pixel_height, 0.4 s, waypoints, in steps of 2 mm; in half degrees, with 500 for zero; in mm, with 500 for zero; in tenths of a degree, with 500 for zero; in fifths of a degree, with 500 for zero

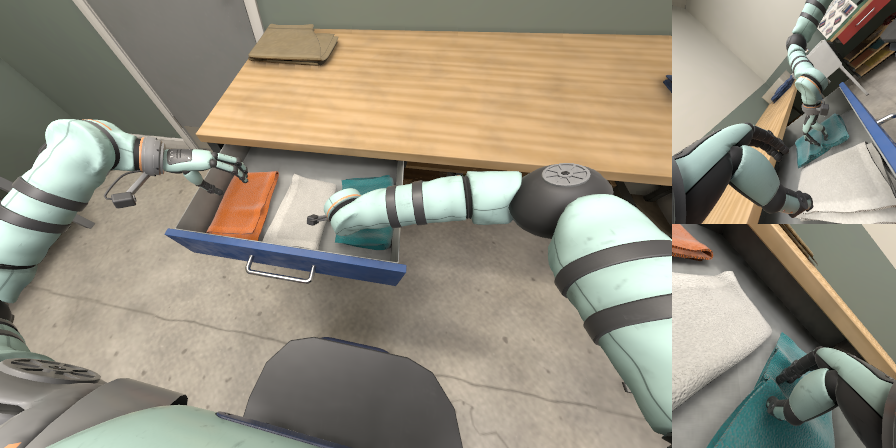R 10 532 323, 0 100 2, 19 -2 98, 29, tips 14 29 103, 17 64 108, 4 76 106. L -240 359 301, 33 94 9, -91 34 -25, 53, tips 13 -6 105, 18 -72 105, 4 -72 105. Base. Head 12 46. Camera 1230, -5 87 48, 100 5 0

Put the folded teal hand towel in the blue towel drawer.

R349210352501500499490t499493500i501497497m500487499 L229183436500500500501t500500500i500500500m500500500 B500500500
